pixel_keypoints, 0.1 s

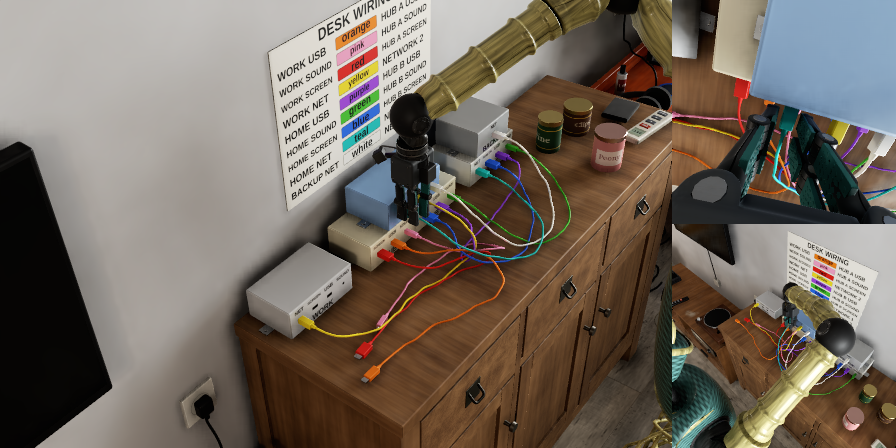R 162 -28 1789, 7 79 61, 65 -50 57, 24. Camera 1211, -6 -78 -62

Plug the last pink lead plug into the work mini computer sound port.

R576407499569485499582470499
